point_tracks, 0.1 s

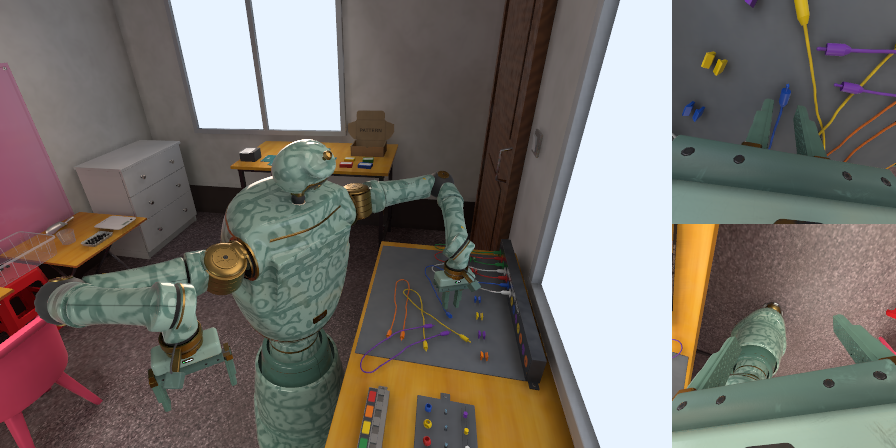R -257 315 700, 5 87 49, -91 25 -34, 110. L 364 254 1170, 4 87 49, -99 11 -11, 26. Base. Camera 860, -5 -87 -48
0: (183.7, 344.0, 0.641)
1: (233.9, 375.5, 0.722)
2: (163.2, 402.9, 0.678)
10: (453.9, 272.2, 1.112)
11: (442.6, 303.7, 1.168)
12: (456.3, 301.8, 1.173)
base: (0.000, 0.000, 0.000)

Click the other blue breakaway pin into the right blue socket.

0: (183.7, 344.2, 0.641)
1: (233.9, 375.7, 0.722)
2: (163.2, 403.1, 0.677)
10: (453.8, 272.4, 1.113)
11: (442.7, 304.0, 1.168)
12: (456.4, 302.1, 1.173)
